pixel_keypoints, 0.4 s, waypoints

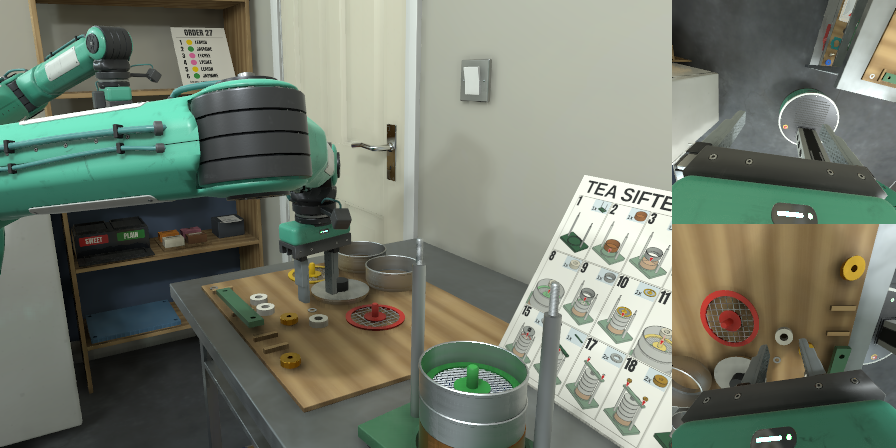R -30 110 934, 3 96 27, -79 19 -59, 44. L -472 -177 1242, 2 97 26, 51 22 -83, 110. Base. Camera 419, -2 -97 -26

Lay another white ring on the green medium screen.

R479535516 L279295500 B500500500
